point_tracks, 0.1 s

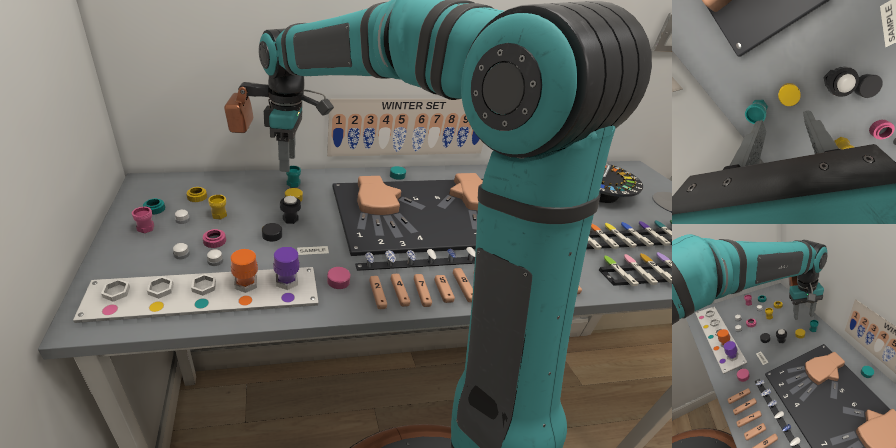R -107 -142 928, -5 81 58, -11 58 -81, 54. Camera 527, 5 -81 -59
0: (285.6, 105.1, 0.858)
1: (289.8, 151.0, 0.958)
2: (283.1, 166.1, 0.898)

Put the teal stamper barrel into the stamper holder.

0: (291.8, 107.9, 0.910)
1: (291.8, 150.8, 1.009)
2: (292.4, 165.5, 0.950)
